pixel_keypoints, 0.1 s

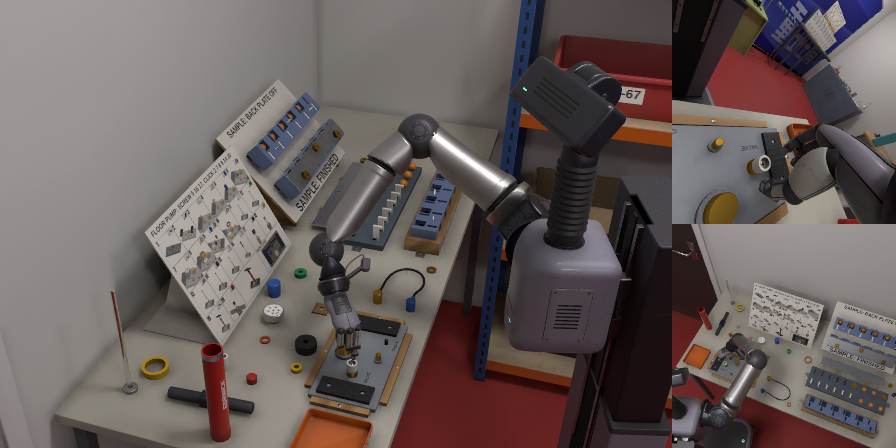R 26 247 1581, 1 85 53, 33 50 -81, 23, tips 13 15 105, 13 64 106, 5 37 62, -8 34 55. Base. Camera 1126, 0 -85 -53

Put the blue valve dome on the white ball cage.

R509596501505656503513679500t500500500i500500500m500500500r500500500 B500500500
